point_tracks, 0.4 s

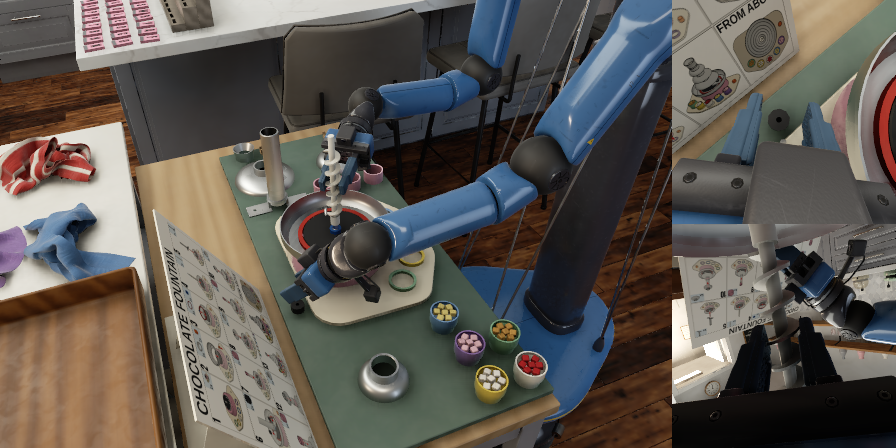R -5 -77 1060, -31 79 -53, 94 18 -27, 29. L -74 117 1030, -56 37 74, 49 -58 65, 41. Base. Camera 835, -3 -76 -64
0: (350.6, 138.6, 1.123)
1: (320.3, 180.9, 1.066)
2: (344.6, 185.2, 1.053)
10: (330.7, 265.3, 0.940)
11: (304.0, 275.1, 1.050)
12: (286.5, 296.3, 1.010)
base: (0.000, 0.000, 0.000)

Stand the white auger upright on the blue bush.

0: (350.7, 144.7, 1.132)
1: (327.8, 188.3, 1.072)
2: (337.6, 190.0, 1.066)
